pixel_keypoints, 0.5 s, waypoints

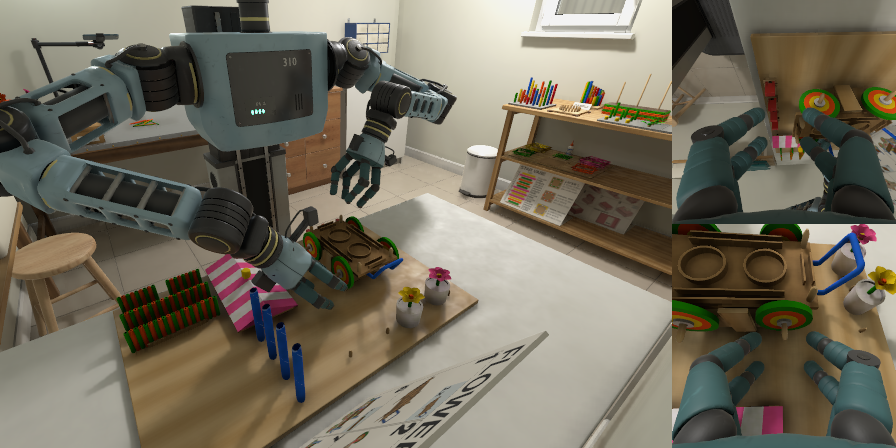R -21 106 584, 58 49 65, 56 35 -75, 46, tips 18 -31 131, 19 31 131, -19 31 131, -19 -31 131. L 26 -63 745, -41 90 13, 58 37 -73, 38, tips 19 27 131, 19 -27 131, -19 -27 131, -19 27 131. Base. Camera 429, 0 -86 -51

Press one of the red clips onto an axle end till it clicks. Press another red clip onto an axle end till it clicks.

R438537488476570494497598486t500500500i500500500m500500500r500500500 L533374493t500500500i500500500m500500500r500499500 B500500500
